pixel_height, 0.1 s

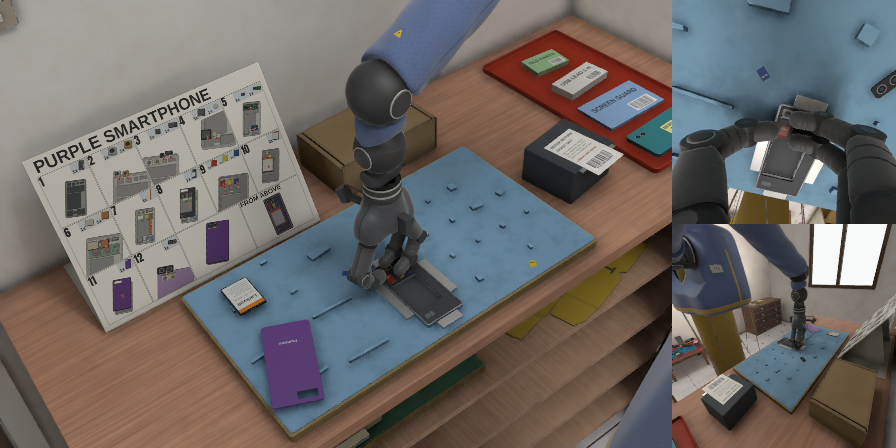R 4 1002 943, 0 100 -1, 66 1 75, 11, tips 0 -18 158, 15 15 159, -15 17 160. Camera 1034, -5 68 73, 100 8 0

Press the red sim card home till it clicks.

R385274032500500500504t500496501i500505501m500503500
